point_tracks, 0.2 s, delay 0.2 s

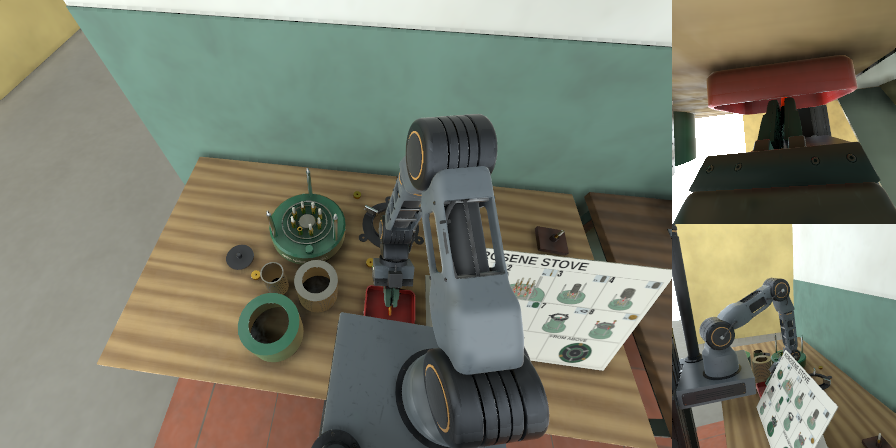R 141 194 790, -1 96 27, 100 2 -1, 6. Base. Head 9 58. Camera 820, 0 -52 -85
0: (392.7, 254.8, 0.757)
1: (384.5, 298.1, 0.790)
2: (394.7, 298.4, 0.790)
base: (0.000, 0.000, 0.000)
head: (0.160, 1.019)

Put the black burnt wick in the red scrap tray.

0: (392.6, 256.0, 0.762)
1: (380.7, 298.9, 0.795)
2: (397.9, 299.4, 0.794)
